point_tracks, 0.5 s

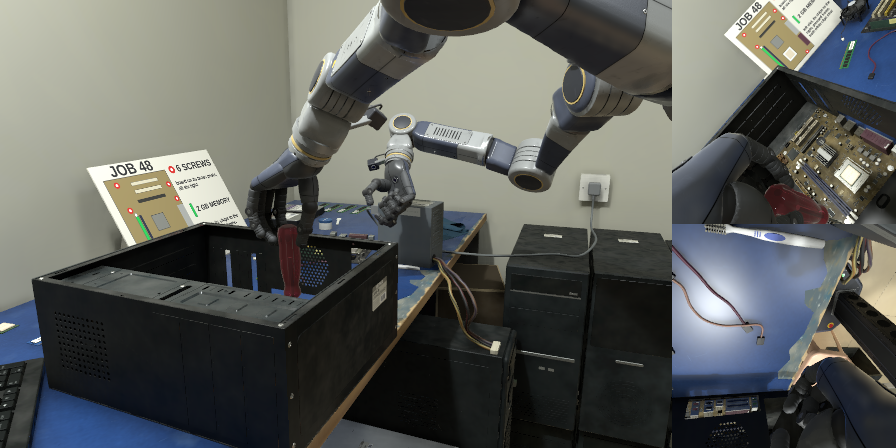R 76 -28 1127, -64 41 -65, 51 86 4, 8, tips 18 31 106, 18 63 108, 7 44 74, -10 40 66, -21 39 59. L -64 19 774, 1 97 23, 74 14 -65, 22, tips 15 -30 124, 21 -65 124, 4 -68 125, -12 -59 120, -28 -65 109. Base. Camera 411, -2 -97 -24
0: (402.3, 188.8, 1.205)
1: (367.4, 204.1, 1.127)
2: (374.0, 215.4, 1.128)
3: (0.018, 0.031, 0.106)
4: (0.018, 0.063, 0.108)
5: (0.007, 0.044, 0.074)
6: (-0.010, 0.040, 0.066)
7: (-0.021, 0.039, 0.059)
10: (288.3, 153.1, 0.746)
11: (301.2, 238.0, 0.760)
12: (281.4, 233.5, 0.787)
13: (0.015, -0.030, 0.124)
14: (0.021, -0.065, 0.124)
15: (0.004, -0.068, 0.125)
16: (-0.012, -0.059, 0.120)
17: (-0.028, -0.065, 0.109)
base: (0.000, 0.000, 0.000)

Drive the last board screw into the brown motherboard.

0: (402.2, 188.7, 1.205)
1: (367.3, 204.0, 1.127)
2: (374.0, 215.4, 1.128)
10: (286.5, 153.1, 0.748)
11: (298.8, 234.9, 0.778)
12: (280.6, 236.1, 0.773)
13: (0.019, -0.067, 0.106)
14: (0.020, -0.045, 0.117)
15: (0.005, -0.049, 0.116)
16: (-0.012, -0.058, 0.120)
17: (-0.028, -0.066, 0.109)
